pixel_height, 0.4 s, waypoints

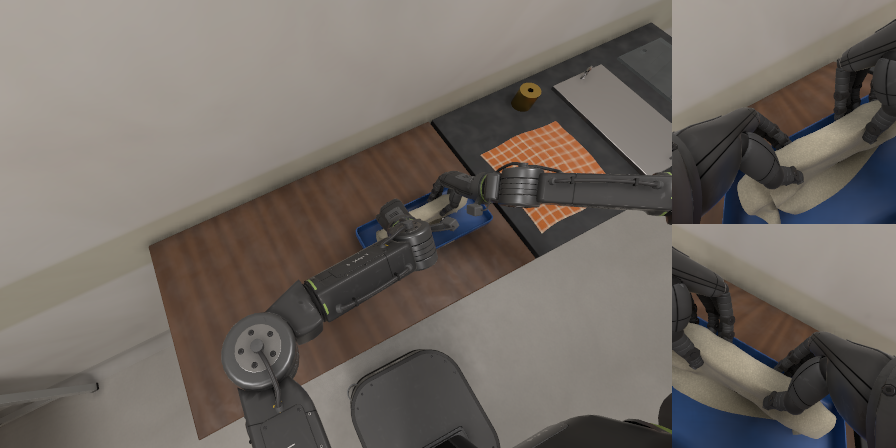R 206 671 330, -28 95 -14, -46 0 89, 28, tips 13 9 105, 19 50 108, 2 49 109, -12 50 103, -23 40 92. L 123 671 284, 27 95 14, 46 0 -89, 28, tips 12 -11 105, 18 -52 107, 4 -53 107, -11 -53 103, -24 -43 92. Base. Camera 720, -4 92 38, 100 5 0

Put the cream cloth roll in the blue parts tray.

R441215034500500500485t506555475i496467483m502478488r501493497l500500500 L408233035500500500486t507445474i498530485m500518492r501507497l501500500 B500500500
